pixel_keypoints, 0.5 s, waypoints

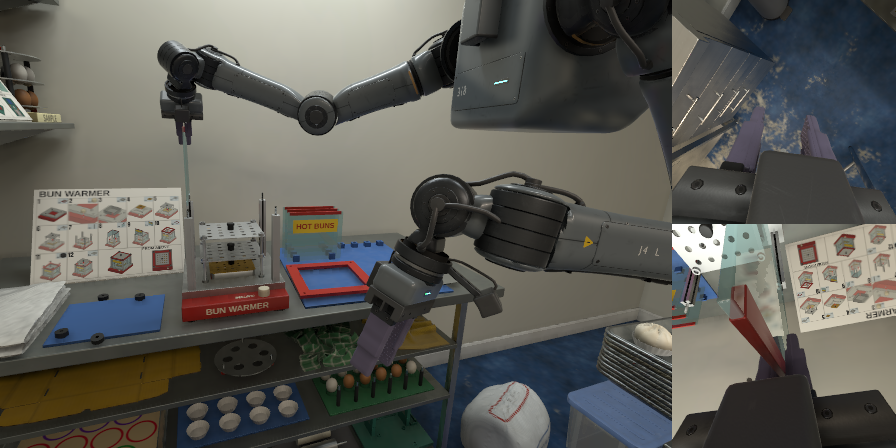R -403 -229 967, -23 66 71, -94 5 -35, 8. L 49 168 462, -38 90 19, 58 8 81, 42. Base. Camera 482, 5 -97 -25

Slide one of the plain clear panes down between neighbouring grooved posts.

R347324511354384508346384510 L577572500 B500500500
